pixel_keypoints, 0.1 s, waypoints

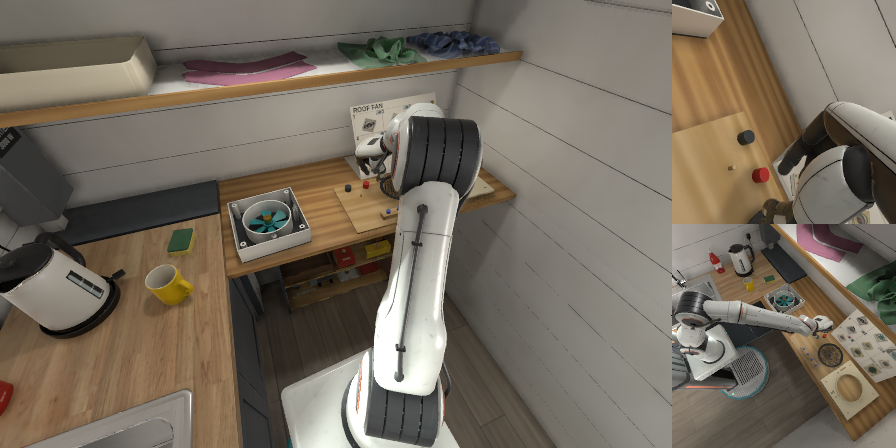R 139 -187 1003, 24 46 85, -69 -54 48, 19, tips 21 38 177, 22 95 178, 9 62 105, -14 57 94, -30 55 85. Camera 725, 0 -69 -73

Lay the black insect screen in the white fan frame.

R539391513548428510539419515t500500500i500499500m500500500r500500500l500500500
